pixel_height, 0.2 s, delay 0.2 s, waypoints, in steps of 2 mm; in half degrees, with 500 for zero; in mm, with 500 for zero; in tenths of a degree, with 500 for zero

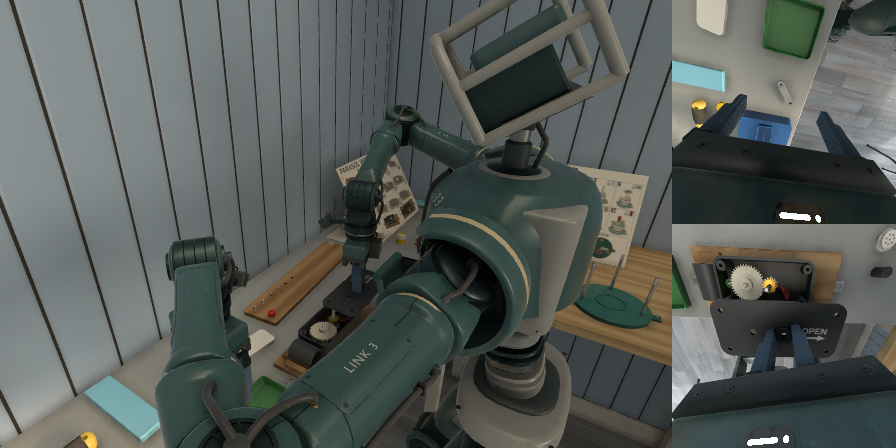R 55 489 725, 1 100 0, 29 0 96, 22. L -174 466 426, 1 100 0, 85 0 -53, 99. Base. Camera 1494, 0 43 90, 100 -1 0

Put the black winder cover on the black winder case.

R356292494500500500478 L217380514499501500500 B500500500
